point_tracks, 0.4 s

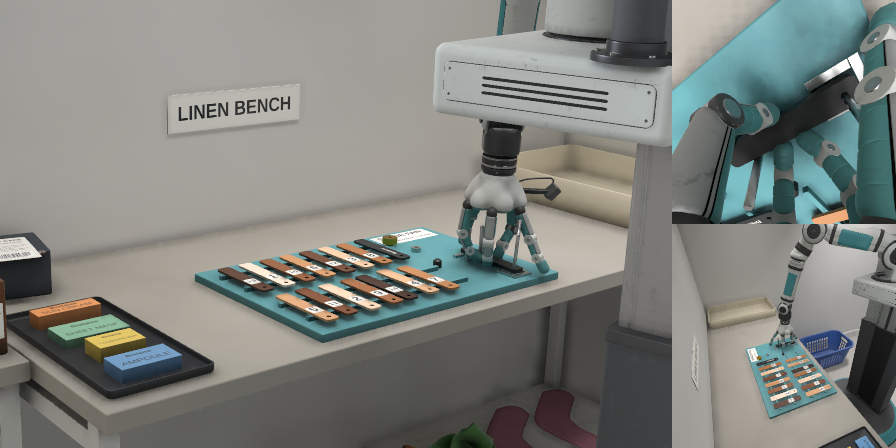R 265 54 1936, -6 95 30, -76 15 -63, 22, tips 0 -20 146, 95 -31 143, 11 16 146, -11 15 146, -89 -29 145. Camera 596, 3 -96 -27
0: (495.5, 187.4, 1.900)
1: (496.8, 252.1, 1.949)
2: (480.2, 256.3, 1.923)
3: (0.000, -0.020, 0.146)
4: (0.095, -0.031, 0.143)
5: (0.011, 0.016, 0.146)
6: (-0.011, 0.015, 0.146)
7: (-0.089, -0.029, 0.145)

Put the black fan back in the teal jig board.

0: (495.6, 189.5, 1.901)
1: (494.0, 254.9, 1.946)
2: (483.3, 257.6, 1.928)
3: (0.000, -0.008, 0.141)
4: (0.099, -0.032, 0.140)
5: (0.007, 0.007, 0.142)
6: (-0.008, 0.007, 0.142)
